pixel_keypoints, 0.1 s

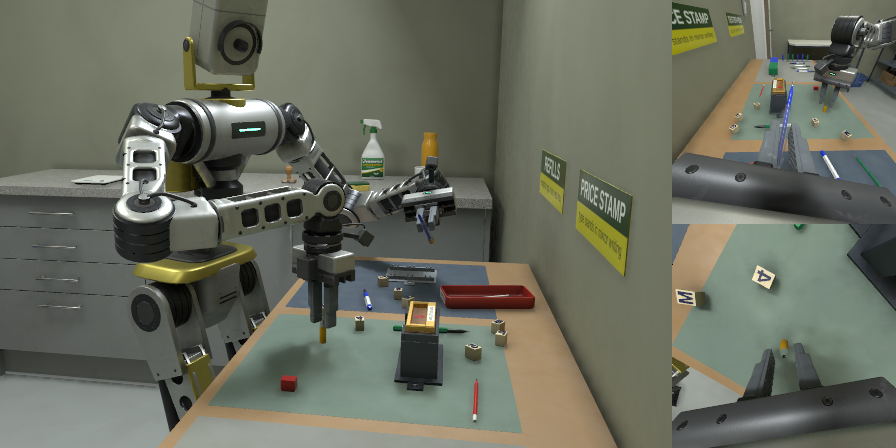R -22 161 1066, 0 98 20, 67 14 -72, 26. L 184 1 1265, -20 45 -87, -94 14 30, 13. Base. Camera 1262, 0 -98 -20

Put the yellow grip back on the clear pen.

R487552503479647503496657503 L592463500583500498593499502
